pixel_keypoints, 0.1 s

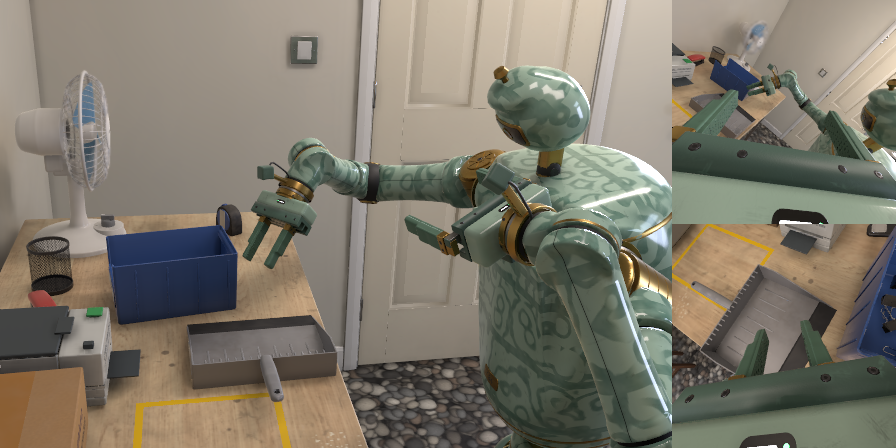R -139 61 1374, -44 86 -26, -81 -26 53, 42. L 145 -29 947, -51 -28 81, 80 -51 33, 110. Camera 1585, 4 -92 -38

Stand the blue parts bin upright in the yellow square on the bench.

R447459505422546509401530514
